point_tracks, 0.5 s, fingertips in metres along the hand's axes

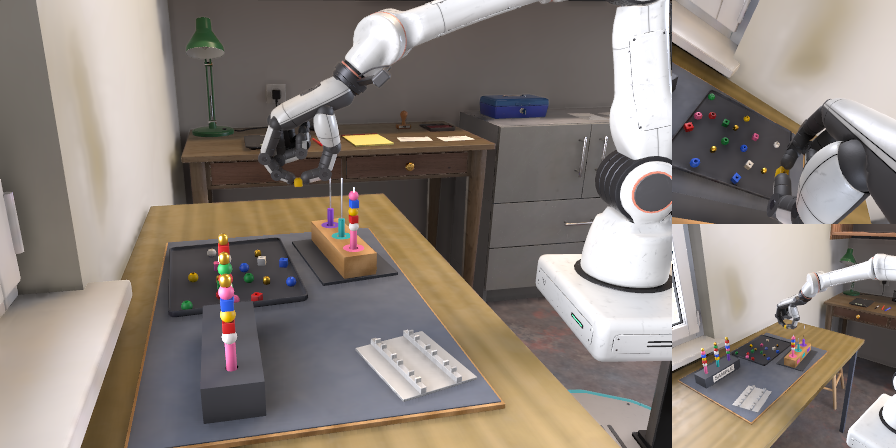R -68 -71 1018, -7 94 34, -100 -4 -9, 0, tips 25 51 154, 26 81 156, 9 64 89, -14 61 80, -31 59 72. Base. Camera 427, 0 -94 -33
0: (300.0, 115.8, 0.978)
1: (302.3, 183.6, 1.019)
2: (290.9, 183.0, 1.017)
3 thumb: (0.025, 0.051, 0.154)
4 index: (0.026, 0.081, 0.156)
5 middle: (0.009, 0.064, 0.089)
6 ring: (-0.014, 0.061, 0.080)
7 little: (-0.031, 0.059, 0.072)
base: (0.000, 0.000, 0.000)

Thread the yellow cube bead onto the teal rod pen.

0: (340.5, 97.7, 0.986)
1: (343.0, 165.5, 1.028)
2: (332.3, 165.8, 1.022)
3 thumb: (0.026, 0.058, 0.151)
4 index: (0.027, 0.076, 0.154)
5 middle: (0.009, 0.064, 0.088)
6 ring: (-0.015, 0.062, 0.079)
